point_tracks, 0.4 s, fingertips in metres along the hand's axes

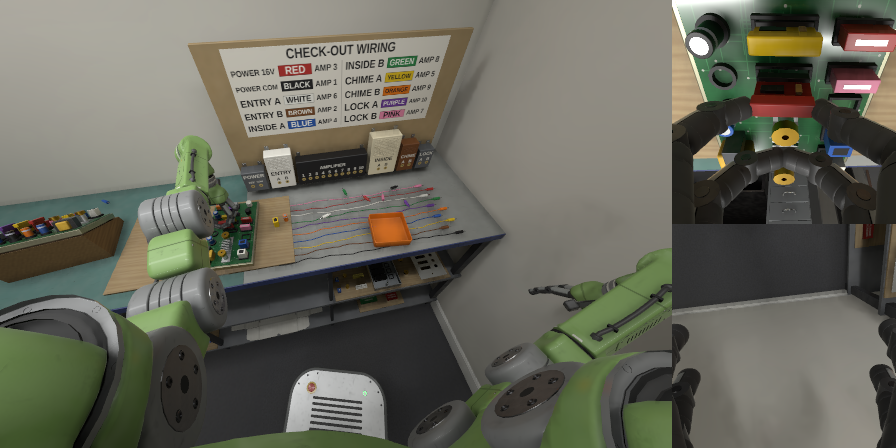R 565 239 566, 0 62 79, -12 -78 61, 126, tips 18 -74 147, 18 74 147, -18 74 147, -18 -74 147. L -398 -1 790, 4 81 59, 99 -11 8, 37, tips 18 25 146, 18 -28 146, -18 -5 140, -18 5 140. Base. Camera 719, 0 -62 -79
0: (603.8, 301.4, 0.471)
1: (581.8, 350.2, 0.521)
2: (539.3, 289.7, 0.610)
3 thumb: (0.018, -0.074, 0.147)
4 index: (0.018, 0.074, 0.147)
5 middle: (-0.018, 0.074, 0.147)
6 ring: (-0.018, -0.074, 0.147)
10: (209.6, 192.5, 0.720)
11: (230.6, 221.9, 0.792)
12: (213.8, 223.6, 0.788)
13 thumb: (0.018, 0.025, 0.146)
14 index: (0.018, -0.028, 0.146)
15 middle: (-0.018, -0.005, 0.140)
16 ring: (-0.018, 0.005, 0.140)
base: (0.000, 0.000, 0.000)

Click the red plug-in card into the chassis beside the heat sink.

0: (603.9, 301.4, 0.471)
1: (581.7, 350.2, 0.521)
2: (539.3, 289.6, 0.610)
10: (210.2, 193.9, 0.719)
11: (228.9, 223.0, 0.793)
12: (216.5, 224.3, 0.789)
13 thumb: (0.018, -0.007, 0.131)
14 index: (0.019, 0.021, 0.120)
15 middle: (-0.018, 0.018, 0.126)
16 ring: (-0.018, -0.016, 0.126)
